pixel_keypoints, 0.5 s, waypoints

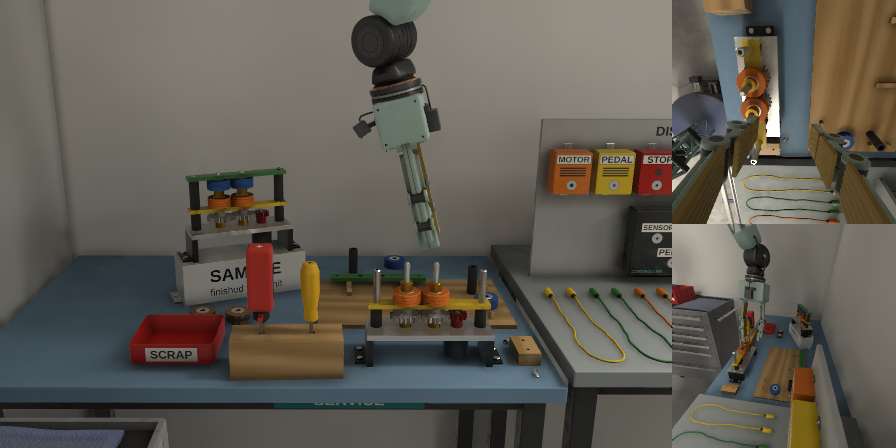R 164 8 1260, 25 94 24, 15 -28 95, 69. Camera 563, 0 -96 -29

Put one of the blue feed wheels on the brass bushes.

R641460608634556617646538601
